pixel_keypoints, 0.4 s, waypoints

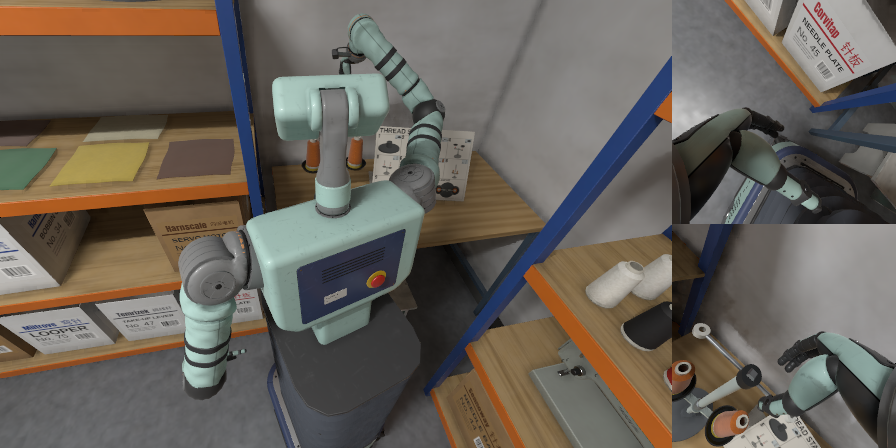R 31 -461 1038, -6 70 71, -22 -70 68, 46, tips 13 10 105, 18 68 106, 3 69 105. L -354 469 1137, 74 0 67, 61 -42 -67, 81, tips 13 10 103, 18 -89 104, 3 -89 105. Base. Camera 1657, 6 -71 -70

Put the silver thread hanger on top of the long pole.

R543228503542294499534282505t500499500i500501500m500500500 L369705500408688500397694500 B500501500
